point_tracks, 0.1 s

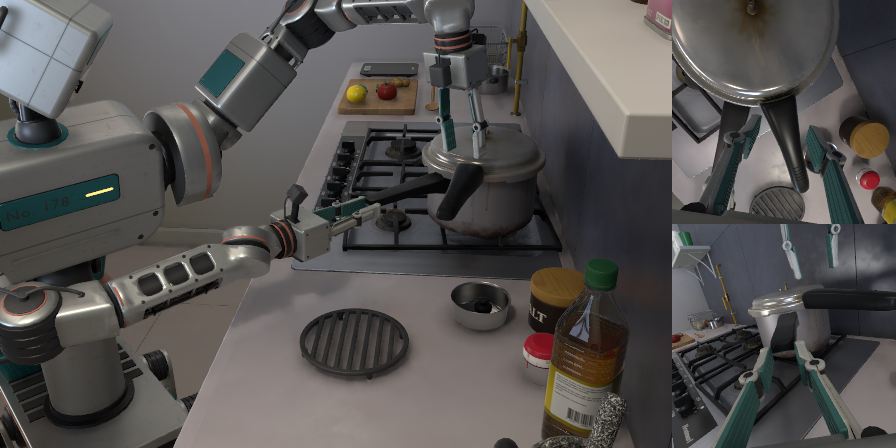R 53 -29 1308, 77 -29 56, 63 33 -70, 29. L 236 -148 1295, 18 87 46, 63 26 -73, 60. Camera 1605, -3 -89 -45
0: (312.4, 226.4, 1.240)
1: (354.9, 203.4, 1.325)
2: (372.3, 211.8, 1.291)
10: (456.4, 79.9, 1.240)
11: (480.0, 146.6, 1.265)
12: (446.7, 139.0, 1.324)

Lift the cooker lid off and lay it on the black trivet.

0: (312.4, 226.4, 1.240)
1: (356.4, 204.1, 1.322)
2: (370.4, 210.8, 1.295)
10: (453.6, 68.3, 1.278)
11: (472.8, 131.7, 1.308)
12: (461.0, 126.3, 1.350)
